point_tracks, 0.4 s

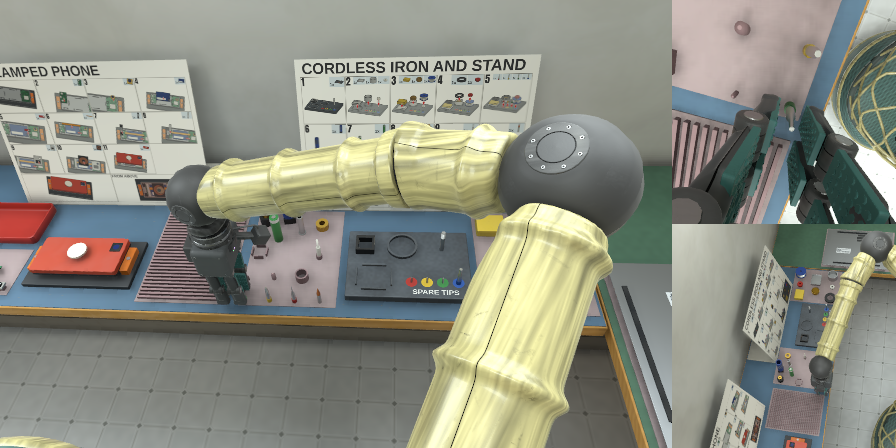R -181 114 887, 6 67 74, -8 74 -66, 19. Camera 755, -7 -67 -74
0: (215.4, 244.4, 0.798)
1: (233.9, 279.1, 0.900)
2: (229.1, 297.5, 0.874)

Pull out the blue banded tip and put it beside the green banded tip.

0: (212.3, 232.9, 0.777)
1: (231.7, 269.8, 0.878)
2: (226.7, 288.4, 0.852)
